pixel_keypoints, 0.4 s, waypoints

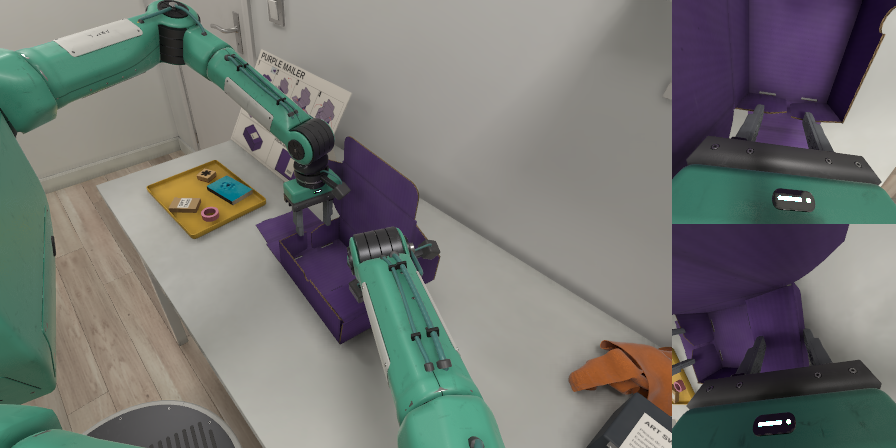R 73 133 742, 6 43 90, 53 75 -39, 56. L -50 1 883, -1 75 66, -86 33 -39, 58. Base. Camera 660, 2 -76 -65

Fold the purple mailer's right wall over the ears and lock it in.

R514571538525587525549627504 L475440512459515508493497512 B500500500
